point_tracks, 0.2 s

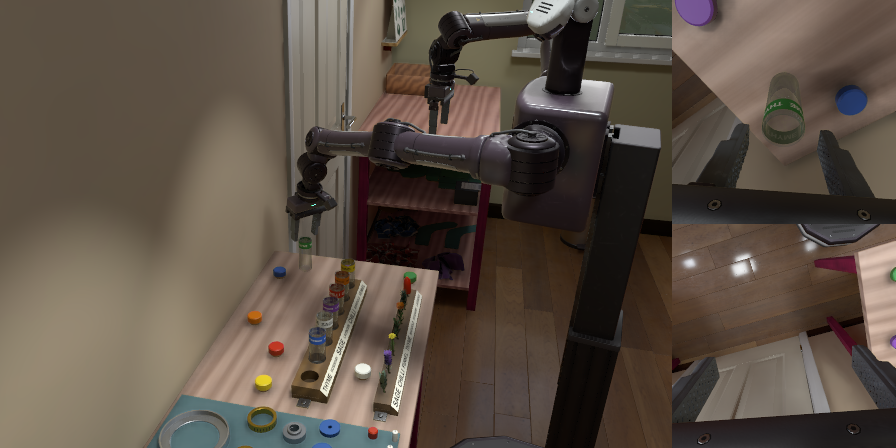R 294 -283 1807, -1 90 44, -41 40 -82, 110. L -87 25 1743, -12 82 56, -80 26 -54, 56. Base. Camera 912, 1 -90 -44
0: (441.1, 82.5, 1.753)
1: (443.7, 118.1, 1.860)
2: (431.1, 130.6, 1.753)
10: (307.7, 195.4, 1.676)
11: (292.2, 235.7, 1.722)
12: (314.9, 228.5, 1.763)
base: (0.000, 0.000, 0.000)

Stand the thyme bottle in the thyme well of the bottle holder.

0: (441.0, 82.6, 1.753)
1: (443.6, 118.1, 1.860)
2: (431.1, 130.6, 1.753)
10: (307.8, 203.1, 1.687)
11: (292.3, 242.9, 1.734)
12: (315.0, 235.6, 1.775)
